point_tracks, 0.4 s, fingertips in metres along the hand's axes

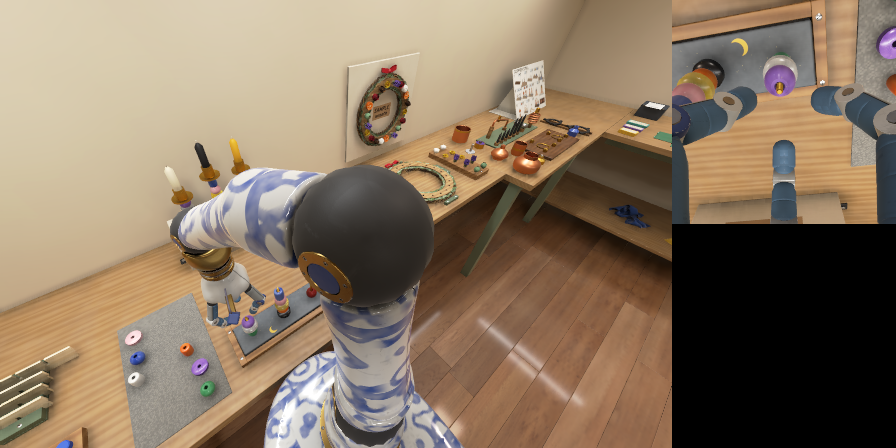R -217 189 584, 0 72 70, -100 -3 3, 43, tips 0 -30 146, 26 15 146, -26 15 147. Base. Camera 682, 0 -72 -69
0: (222.1, 276.7, 0.500)
1: (252.3, 307.9, 0.583)
2: (224.4, 306.9, 0.585)
3 thumb: (0.000, -0.030, 0.146)
4 index: (0.026, 0.015, 0.146)
5 middle: (-0.026, 0.015, 0.147)
base: (0.000, 0.000, 0.000)

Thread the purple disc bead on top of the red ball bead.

0: (185.3, 315.2, 0.497)
1: (219.7, 342.8, 0.578)
2: (192.7, 338.7, 0.584)
5 middle: (-0.026, 0.014, 0.147)
